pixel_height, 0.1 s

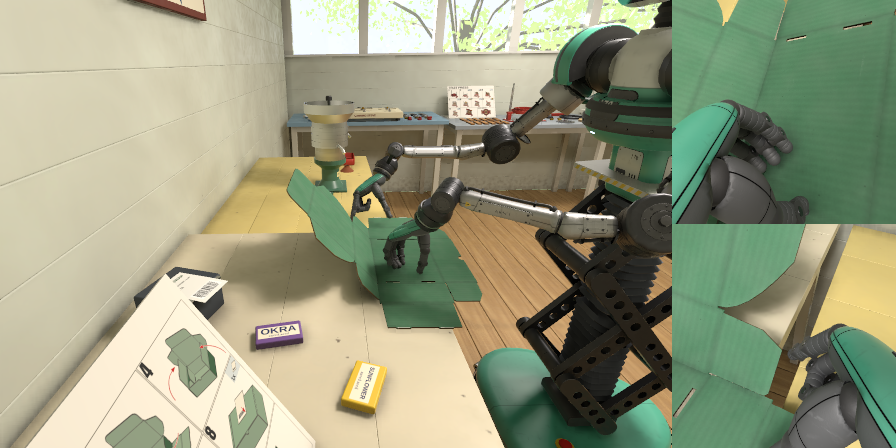R 96 436 1062, 11 86 -50, -99 9 -7, 71, tips 16 -12 123, 15 104 124, 6 44 74, -10 40 66, -22 39 60. L 173 450 793, 5 100 -5, 64 -7 -77, 41, tips 15 -21 124, 21 -79 126, 4 -75 126, -12 -73 122, -27 -75 109. Base. Camera 470, -1 40 92, 100 1 0

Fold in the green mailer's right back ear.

R373216040500498501501i499501500m500500500r500500500l500500501 L410269006497499497510t501500500i500485500m500495502r500500500l500500500 B500500500
